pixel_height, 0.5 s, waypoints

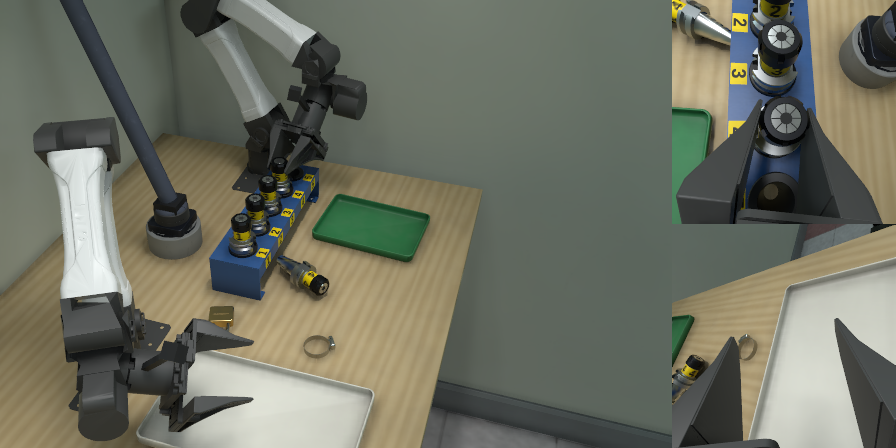R -104 727 651, 91 35 21, 6 40 -92, 75. L -90 721 1149, -34 65 -68, -90 0 44, 33. Camera 851, 1 60 80, 100 -2 0

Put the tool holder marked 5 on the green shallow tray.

L277135193495505486490
